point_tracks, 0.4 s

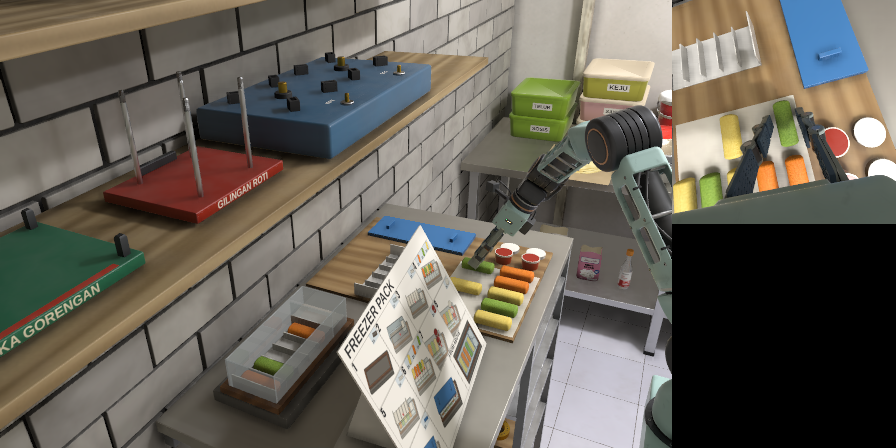R 362 78 1497, -38 68 62, 48 -43 77, 42. Base. Camera 825, -5 -89 -46
0: (505.4, 221.5, 1.423)
1: (475.0, 259.9, 1.474)
2: (482.3, 248.5, 1.521)
base: (0.000, 0.000, 0.000)

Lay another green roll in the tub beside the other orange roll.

0: (505.2, 223.9, 1.425)
1: (474.8, 262.2, 1.476)
2: (482.1, 250.8, 1.523)
